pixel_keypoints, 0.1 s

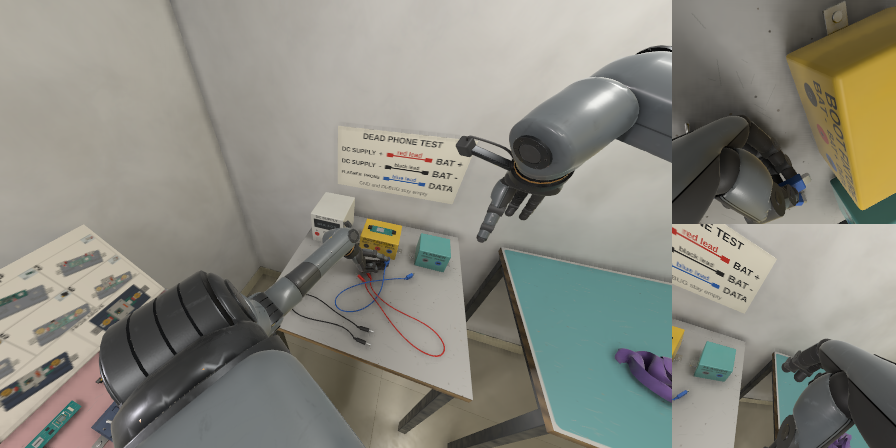R 305 -7 430, 0 76 65, 72 -45 53, 96, tips 17 -13 122, 29 106 123, 6 107 125, -18 107 121. L 182 139 839, 99 11 1, 9 -73 -68, 4, tips 17 -36 123, 24 -57 124, 6 -56 124, -14 -43 57. Base. Head 46 41. Camera 699, 0 -76 -65

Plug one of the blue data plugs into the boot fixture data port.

R692406501 L516547508548550514547553505t504475489i499515494m500513493r500499499 B500500500
